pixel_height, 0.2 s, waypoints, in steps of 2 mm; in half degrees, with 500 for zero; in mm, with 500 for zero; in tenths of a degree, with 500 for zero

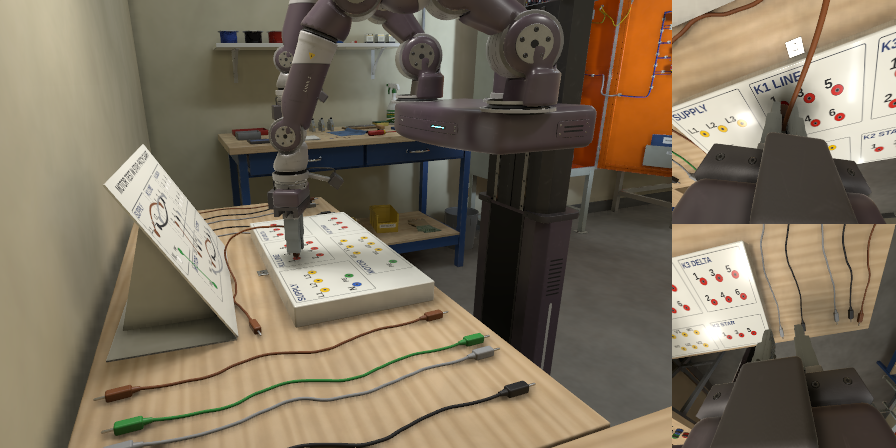R -122 175 1198, -1 100 0, -33 0 94, 30. L -91 320 852, 1 100 0, 19 0 98, 12. Base. Camera 1210, -1 31 95, 100 3 0

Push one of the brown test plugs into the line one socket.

R291148517 L295249439500500500488 B500500500
